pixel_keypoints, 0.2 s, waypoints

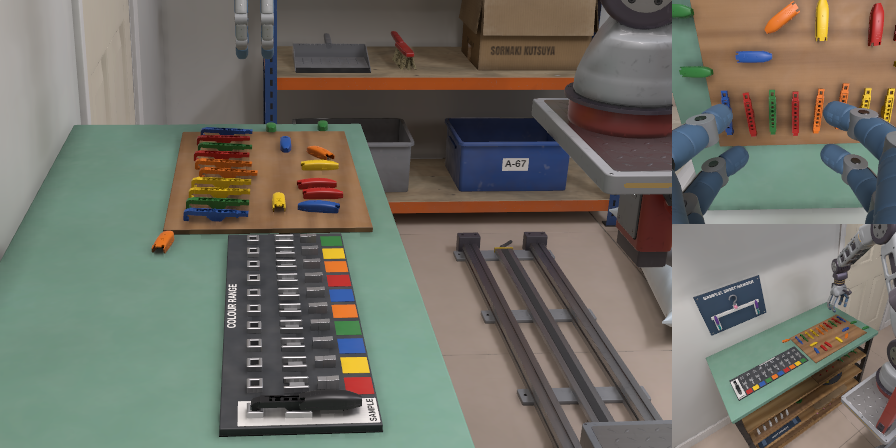R -120 -268 1496, -2 92 39, 7 39 -92, 66, tips 18 -45 147, 18 37 147, -18 37 147, -18 -37 147. Base. Camera 511, 2 -92 -38

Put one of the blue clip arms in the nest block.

R403139474405251470404269479t500509500i500489500m500489500r500511500 B500500500
